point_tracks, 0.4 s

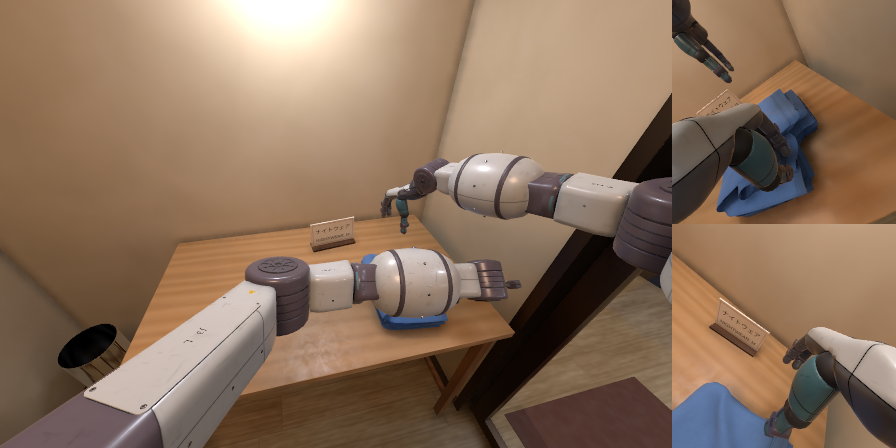R 216 -15 915, 0 81 58, -37 -54 76, 98, tips 21 -2 153, 30 117 155, 5 117 155. L 326 238 771, 1 81 58, 20 57 -80, 15, tips 21 -40 153, 30 -76 154, 5 -76 154. Base. Head 0 36. Camera 733, 0 -81 -58
0: (397.8, 190.2, 0.845)
1: (402.4, 227.7, 0.870)
2: (384.8, 210.9, 0.960)
3: (0.021, -0.002, 0.153)
4: (0.030, 0.117, 0.155)
5: (0.005, 0.117, 0.155)
10: (449.1, 272.1, 0.701)
11: (442.1, 303.4, 0.757)
12: (436.1, 294.2, 0.785)
13: (0.021, -0.040, 0.153)
14: (0.030, -0.076, 0.154)
15: (0.005, -0.076, 0.154)
base: (0.000, 0.000, 0.000)
head: (0.002, 0.620)

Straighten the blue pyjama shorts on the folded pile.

0: (397.7, 190.3, 0.845)
1: (402.3, 227.8, 0.870)
2: (384.8, 211.0, 0.960)
3: (0.021, -0.001, 0.153)
10: (450.7, 267.1, 0.685)
11: (444.1, 300.7, 0.738)
12: (436.2, 288.8, 0.773)
13: (0.021, -0.036, 0.153)
14: (0.030, -0.081, 0.154)
15: (0.005, -0.080, 0.154)
